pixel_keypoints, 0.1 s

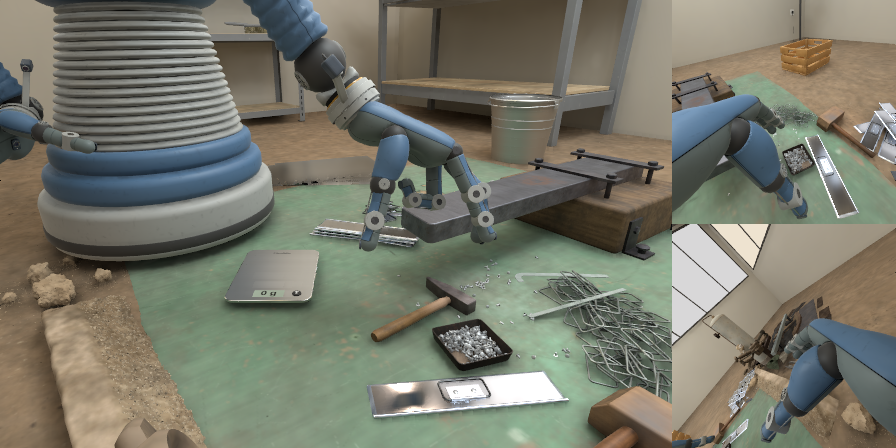R -532 -117 739, 88 37 -30, -44 39 -81, 154, tips 26 -17 196, 37 167 199, 7 168 200, -22 168 194. L 141 14 646, 8 100 -4, -99 7 -15, 154, tips 26 18 196, 41 -167 199, 11 -168 200, -18 -64 107. Camera 450, -2 -92 -38

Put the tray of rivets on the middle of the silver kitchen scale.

R159369501247383500148421500 L609444489557565514669555474t500500500m499500500r500500500
